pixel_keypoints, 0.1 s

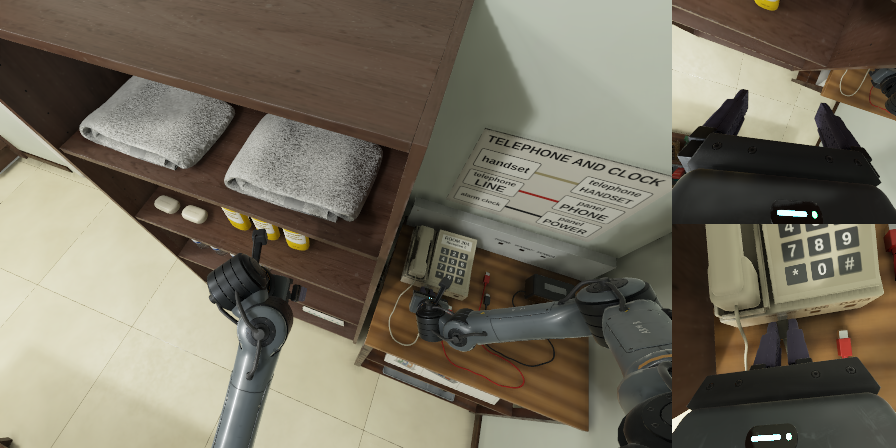R 275 212 971, 20 -14 97, 95 28 -16, 15. L -123 141 684, 13 25 96, 97 15 -17, 94. Base. Camera 1773, 0 -48 -88

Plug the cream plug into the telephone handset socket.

R592619504586595502593597505 L422589500468602500418587500 B500500500
